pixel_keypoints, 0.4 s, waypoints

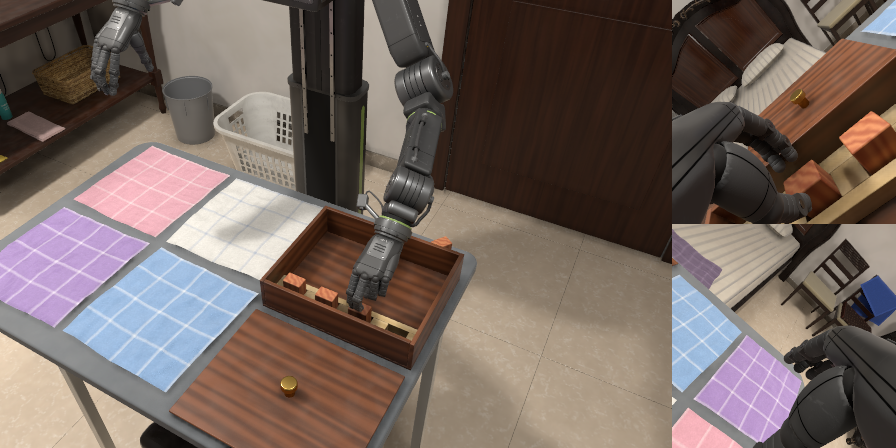R -375 -267 1083, 0 75 66, -49 58 -65, 81, tips 13 -10 103, 18 89 104, 3 90 105, -11 90 102, -24 88 86. L 45 128 1024, -12 86 49, 47 -39 79, 27, tips 12 -20 105, 20 -60 106, 5 -59 105, -8 -34 53, -18 -33 48. Base. Camera 848, 0 -75 -66

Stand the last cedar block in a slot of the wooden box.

R279184500 L544480491540561494528582489t500500500i500500500m499499500r500501502l500500501 B500500500
